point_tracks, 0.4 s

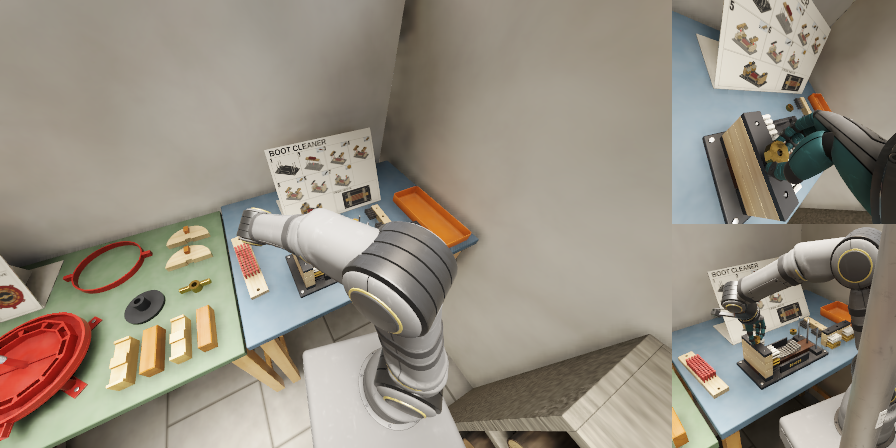R -105 67 643, -1 69 73, 59 -58 56, 23, tips 12 21 104, 20 57 105, 5 55 105. Base. Camera 658, 0 -68 -74
0: (293.1, 216.9, 0.555)
1: (293.3, 251.3, 0.631)
2: (303.5, 241.8, 0.654)
3: (0.012, 0.021, 0.104)
4: (0.020, 0.057, 0.105)
5: (0.005, 0.055, 0.105)
base: (0.000, 0.000, 0.000)

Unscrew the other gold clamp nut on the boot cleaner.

0: (292.7, 216.9, 0.554)
1: (299.3, 250.1, 0.633)
2: (296.9, 242.8, 0.650)
3: (0.015, 0.040, 0.098)
4: (0.019, 0.048, 0.102)
5: (0.005, 0.048, 0.102)
